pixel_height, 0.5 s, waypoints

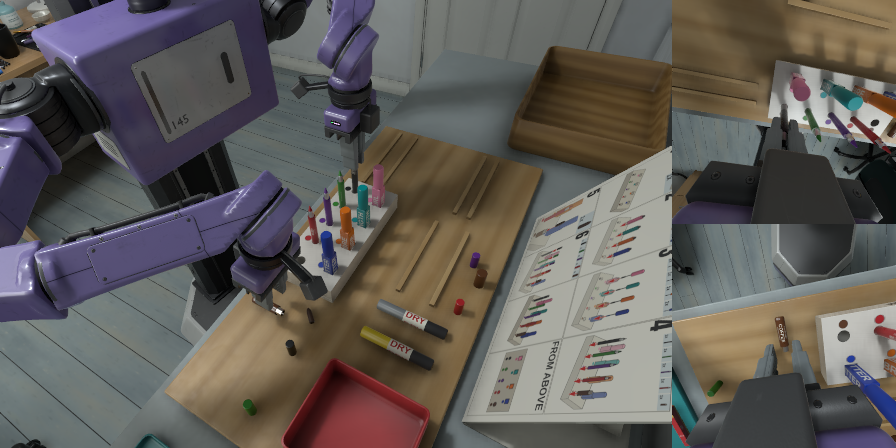R -143 541 347, -15 98 9, 51 0 86, 24. L -4 481 589, 0 100 0, -51 0 -86, 11. Base. Camera 610, -6 74 67, 100 7 0

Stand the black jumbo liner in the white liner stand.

L353166109500500500489 B500500500
